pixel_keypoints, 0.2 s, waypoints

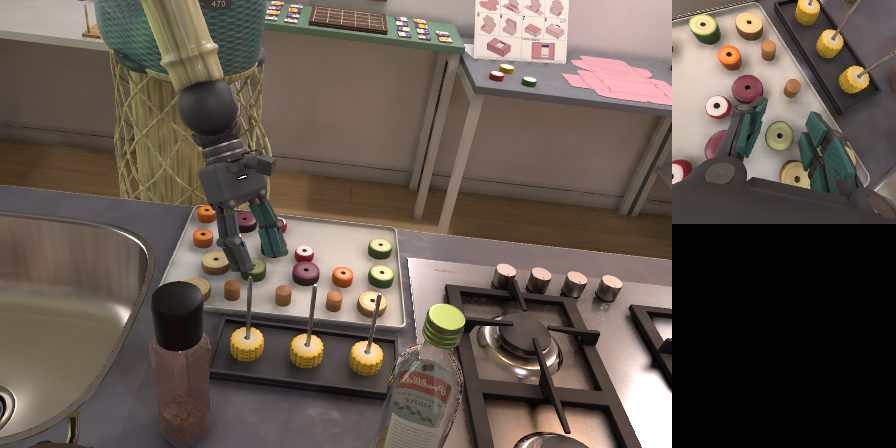R -121 45 872, 29 95 14, -72 32 -62, 52. Base. Camera 592, 11 -82 -56

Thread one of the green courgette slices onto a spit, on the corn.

R396442508438539507401564508 B500500500
